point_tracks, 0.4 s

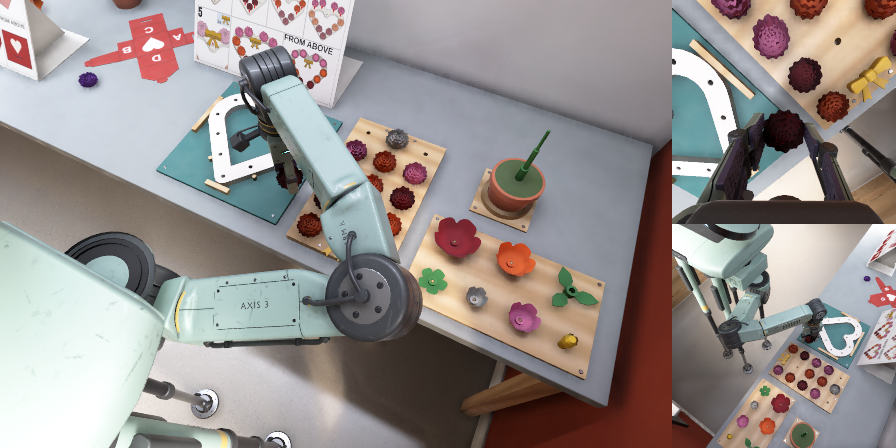R -94 -98 822, 2 49 87, 30 83 -47, 49. Base. Camera 1590, -1 -49 -87
0: (279.5, 132.7, 0.717)
1: (283.5, 160.6, 0.838)
2: (292.2, 187.4, 0.806)
base: (0.000, 0.000, 0.000)

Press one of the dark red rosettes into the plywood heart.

0: (226.6, 120.0, 0.734)
1: (237.9, 150.0, 0.854)
2: (244.1, 173.7, 0.824)
